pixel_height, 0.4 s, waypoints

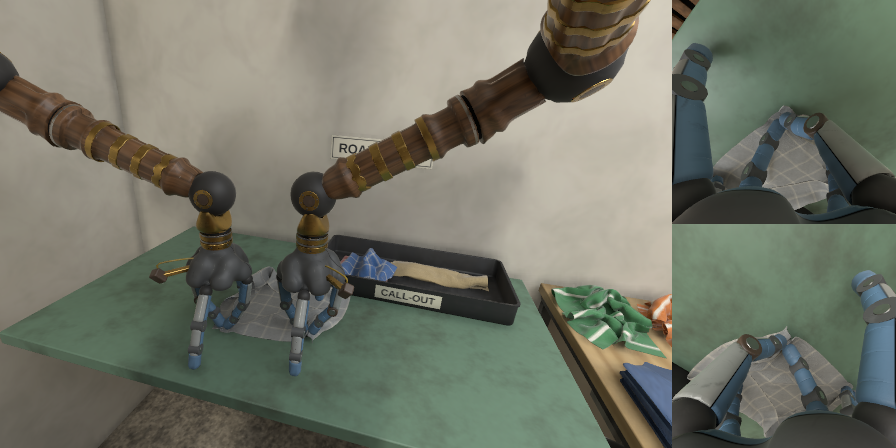R -30 451 569, 0 100 0, -99 0 14, 0, tips 0 -8 179, 115 0 177, -1 11 180, -115 0 177. L -215 466 592, 0 100 0, -99 0 12, 0, tips 0 5 178, 119 0 176, 1 -9 179, -115 0 177. Base. Camera 485, 2 36 93, 100 -6 0

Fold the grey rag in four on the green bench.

R308325034500502500501t500512493i501500500m500483490r500500500 L222320018500500500515t500519502i518500489m500486499r478500487 B500499500
